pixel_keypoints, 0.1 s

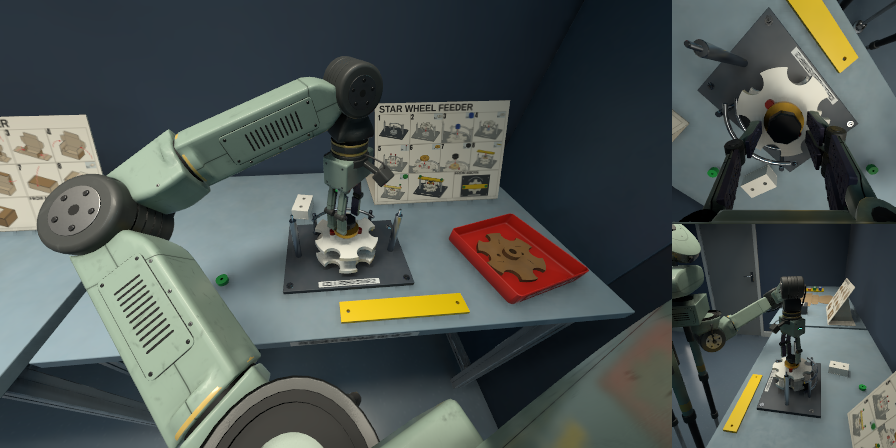R 23 -17 490, 0 73 69, -61 54 -57, 56. Base. Head -25 43. Camera 462, 0 -73 -69

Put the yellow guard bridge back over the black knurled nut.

R514399453521465466502493459
